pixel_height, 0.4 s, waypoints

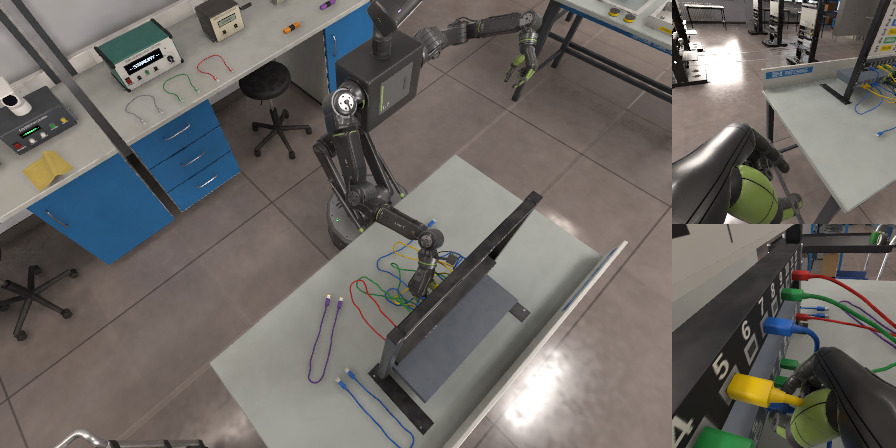R 245 1220 381, 42 79 -45, -78 6 -63, 2, tips 16 35 123, 16 60 125, 7 44 72, -10 40 64, -21 39 58. L 625 1038 1206, -54 77 -34, -54 -1 84, 14, tips 15 -26 124, 15 -67 126, 7 -44 74, -10 -40 66, -21 -39 60. Base. Camera 1322, -5 87 49, 100 6 0

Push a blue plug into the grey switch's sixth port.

R430303100494493505498t500502499i501496498m500500496r500500496l501501496 L511081284500500500499t500500500i500500500m500500500r500500500l500500500 B500500500
